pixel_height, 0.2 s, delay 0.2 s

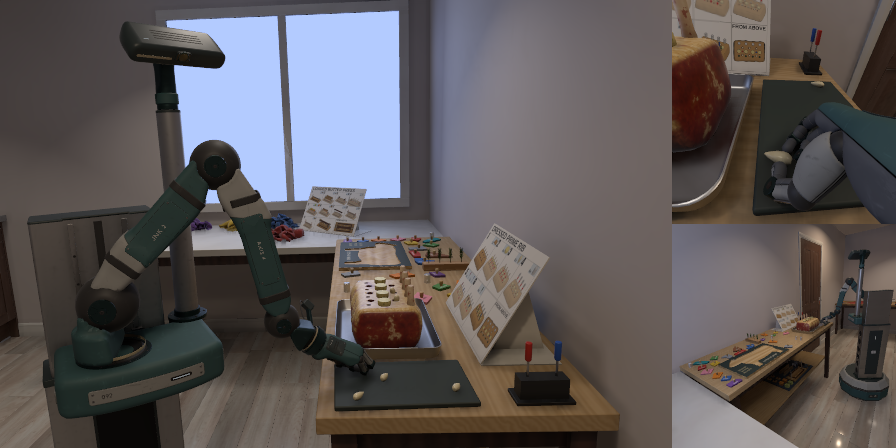R 29 550 1049, 24 81 54, 91 0 -41, 7, tips 18 31 106, 18 62 107, 6 43 74. Base. Camera 559, -1 19 98, 100 3 0

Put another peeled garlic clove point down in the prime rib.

R355369007500500500495t499502501i500495501m500500499 B500500500
